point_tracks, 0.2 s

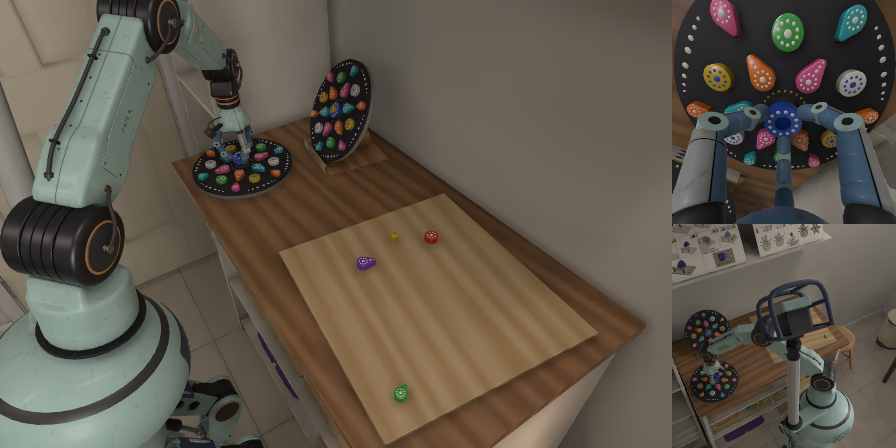R -262 -190 1260, 5 75 66, -55 -53 65, 37, tips 0 -27 145, 22 13 146, -23 13 145. Base. Camera 721, -5 -75 -66
0: (230.3, 113.8, 1.181)
1: (243.5, 158.1, 1.242)
2: (234.9, 149.1, 1.279)
3: (0.000, -0.027, 0.145)
4: (0.022, 0.013, 0.146)
5: (-0.023, 0.013, 0.145)
base: (0.000, 0.000, 0.000)

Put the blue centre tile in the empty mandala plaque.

0: (230.4, 114.3, 1.182)
1: (242.5, 157.3, 1.247)
2: (236.2, 150.7, 1.275)
3: (0.000, -0.006, 0.135)
4: (-0.007, -0.005, 0.128)
5: (0.004, -0.004, 0.128)
